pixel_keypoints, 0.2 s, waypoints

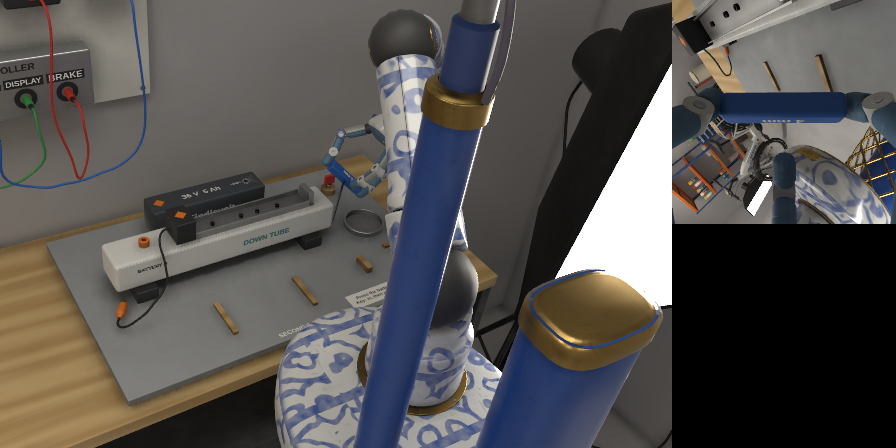R 27 -81 1378, -67 74 3, 74 67 -4, 68, tips 0 -53 146, 42 27 146, -21 12 143. Base. Camera 1797, 11 -78 -61

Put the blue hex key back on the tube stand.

R568361504510416510539454499t500516498i486479496m501499500 B500500500
